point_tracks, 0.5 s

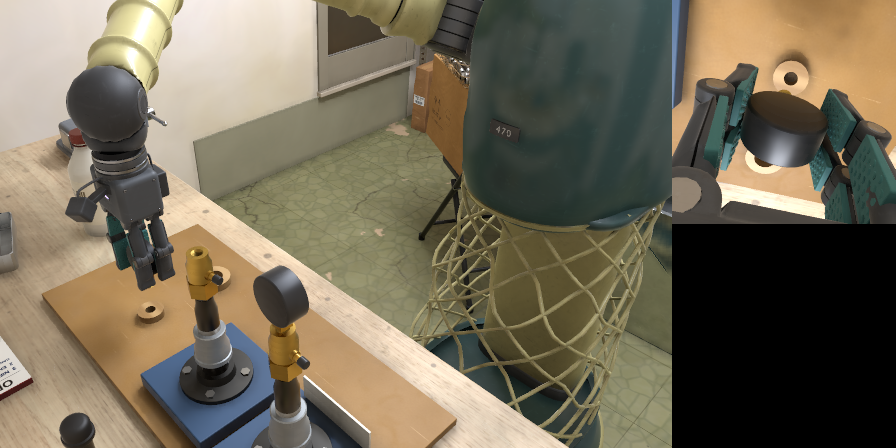R -264 52 828, 0 83 56, -68 -41 61, 49. Base. Camera 620, 0 -83 -56
0: (125.8, 185.5, 0.760)
1: (155.4, 272.4, 0.807)
2: (130.9, 250.0, 0.849)
base: (0.000, 0.000, 0.000)

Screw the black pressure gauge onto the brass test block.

0: (139.9, 103.0, 0.663)
1: (170.3, 205.6, 0.713)
2: (146.6, 186.5, 0.749)
